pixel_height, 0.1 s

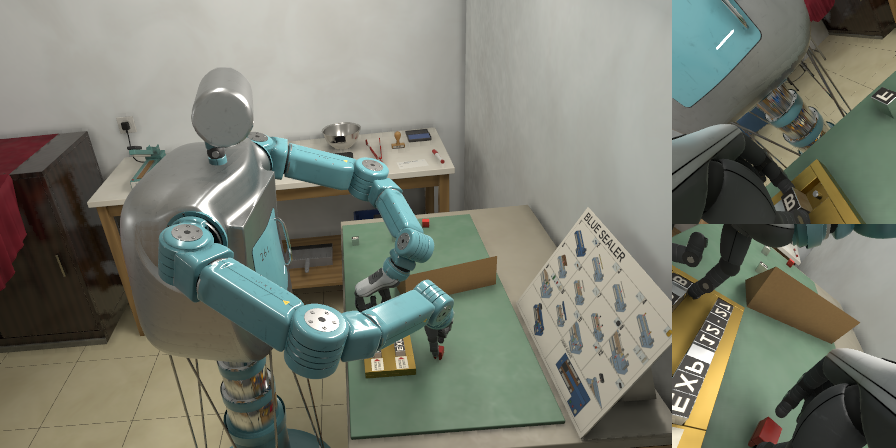R 145 867 975, 0 100 0, 42 0 91, 16, tips 15 25 124, 15 69 126, 6 43 74. L 5 868 1099, -1 100 -1, 100 1 5, 8, tips 17 -31 124, 17 -64 125, 7 -45 63. Base. Camera 912, -5 48 87, 100 10 0

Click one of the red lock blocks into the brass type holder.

R437346037500499500493t500502500i500498500m500500499 L372314045500500500501t500500500i500500500m500500500 B500500500
